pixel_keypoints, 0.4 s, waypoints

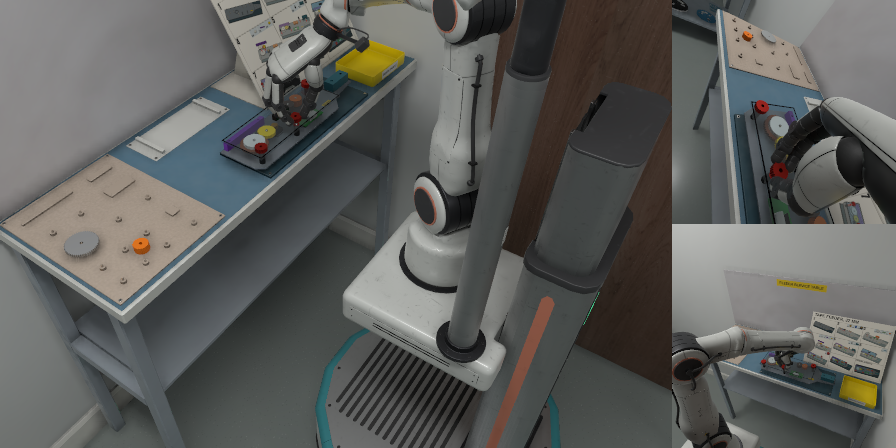R -90 -249 1383, -1 69 72, -95 21 -22, 15, tips 20 49 175, 33 86 177, 8 85 177, -15 61 79, -31 59 72. Base. Camera 872, 0 -71 -70

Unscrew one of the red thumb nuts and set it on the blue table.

R456265502462332502456338500t503525491i498486495m499490495r500500500l501500500 B500500500
